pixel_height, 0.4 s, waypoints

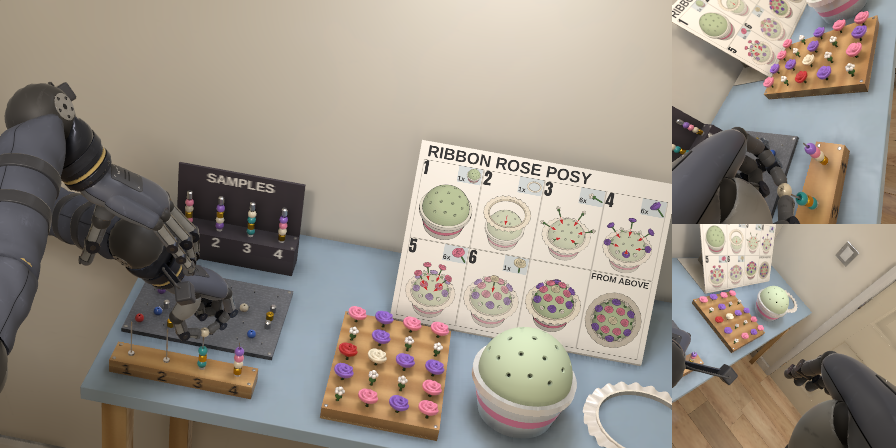R -150 800 1088, 0 100 0, 98 0 17, 96, tips 15 -12 123, 21 106 124, 4 106 125, -13 107 122, -28 104 102. L -77 1078 1282, 0 100 0, -81 0 -58, 3, tips 18 -33 106, 19 -59 108, 7 -44 68, -10 -41 61, -21 -40 55. Camera 1162, 6 56 83, 99 -11 0

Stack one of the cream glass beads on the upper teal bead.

R136255362 L201345064500500500497t500498499i500502499m500500500r500500500l500500500
